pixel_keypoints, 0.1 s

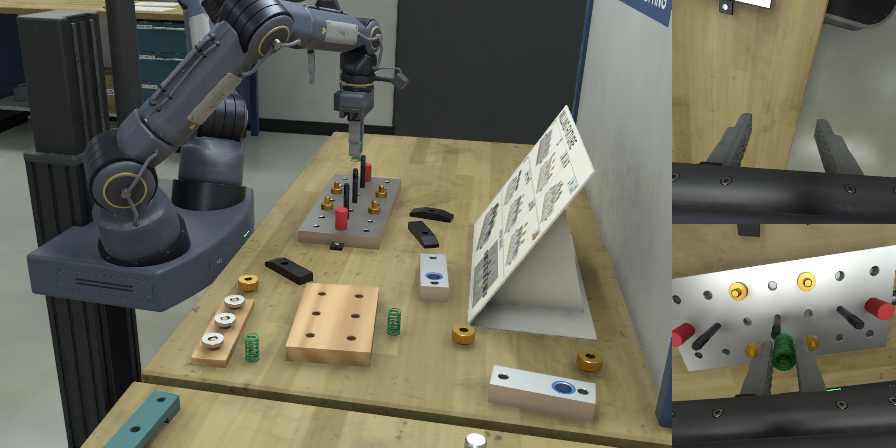R 41 -155 1476, -2 93 37, -25 36 -90, 20. L -22 -349 1748, -2 93 38, -100 -5 8, 61. Base. Camera 559, 1 -93 -38

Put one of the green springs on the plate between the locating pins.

R520304510520387507517393513 L491207500
